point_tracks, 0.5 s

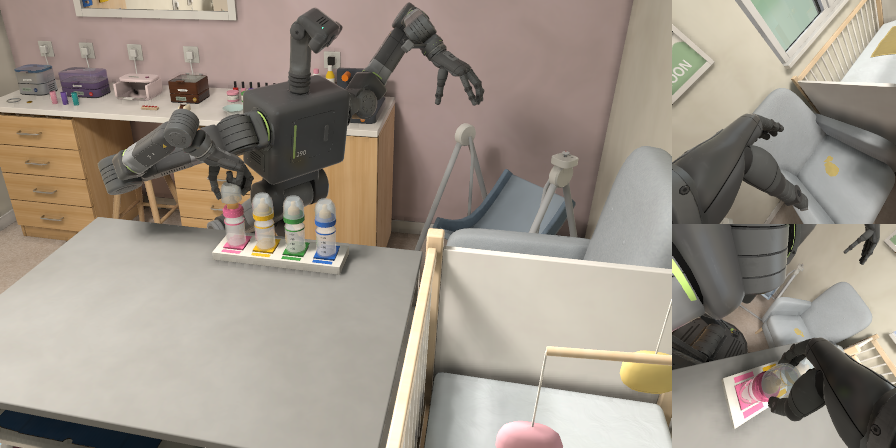R -275 -84 1568, 2 88 47, 89 -23 40, 46, tips 15 16 124, 24 77 126, 6 78 125, -10 42 56, -22 42 51. L 337 -345 1687, 15 92 37, -76 -13 63, 96, tips 15 12 123, 21 -106 124, 4 -106 125, -13 -107 122, -28 -104 102. Base. Camera 848, -2 -88 -47
0: (224.7, 147.4, 1.512)
1: (217.2, 193.6, 1.555)
2: (241.5, 188.3, 1.581)
3: (0.015, 0.016, 0.124)
4: (0.024, 0.077, 0.126)
5: (0.006, 0.078, 0.125)
6: (-0.010, 0.042, 0.056)
7: (-0.022, 0.042, 0.051)
10: (451.8, 56.0, 1.643)
11: (437.3, 99.8, 1.724)
12: (474.2, 99.7, 1.650)
13: (0.015, 0.012, 0.123)
14: (0.021, -0.106, 0.124)
15: (0.004, -0.106, 0.125)
16: (-0.013, -0.107, 0.122)
17: (-0.028, -0.104, 0.102)
base: (0.000, 0.000, 0.000)

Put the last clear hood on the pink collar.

0: (225.8, 152.2, 1.518)
1: (221.1, 197.3, 1.564)
2: (240.0, 193.0, 1.585)
3: (0.017, 0.043, 0.118)
4: (0.022, 0.063, 0.123)
5: (0.006, 0.065, 0.122)
7: (-0.021, 0.041, 0.052)
10: (451.7, 55.9, 1.643)
11: (437.2, 99.7, 1.724)
12: (474.1, 99.6, 1.650)
